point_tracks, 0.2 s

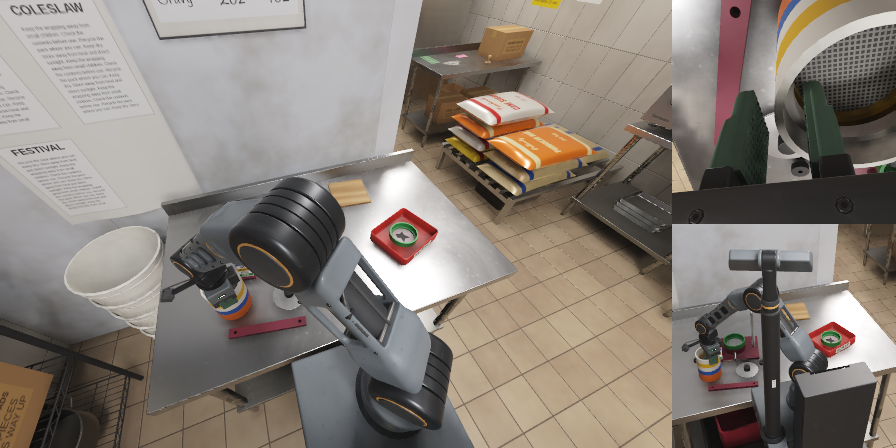R -285 191 650, 0 66 75, -57 -62 54, 26. Base. Head -18 48. Camera 747, 0 -66 -75
0: (208.7, 272.4, 0.561)
1: (228.9, 302.8, 0.638)
2: (223.1, 289.3, 0.663)
base: (0.000, 0.000, 0.000)
head: (-0.317, 0.843)

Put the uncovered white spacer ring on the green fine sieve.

0: (208.5, 272.4, 0.560)
1: (227.1, 299.0, 0.645)
2: (224.6, 293.1, 0.656)
